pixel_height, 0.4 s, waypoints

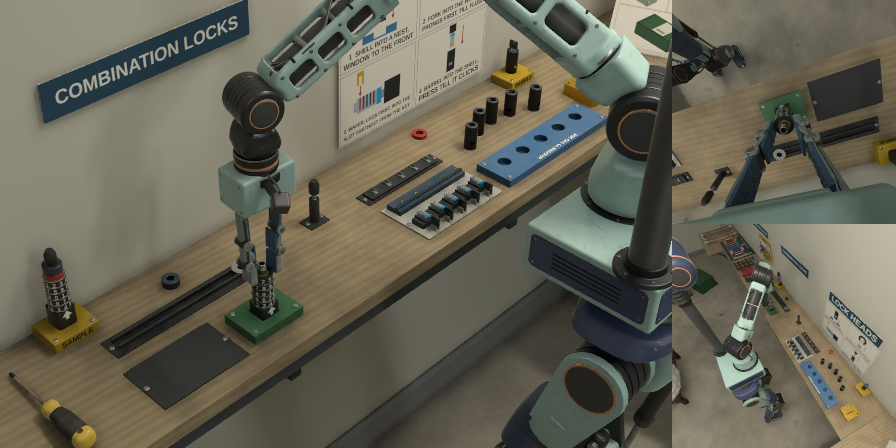R -112 1043 1285, 0 100 1, -75 1 -66, 32. Base. Camera 1154, 0 60 80, 100 0 0

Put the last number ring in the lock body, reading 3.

R261265108500501500512
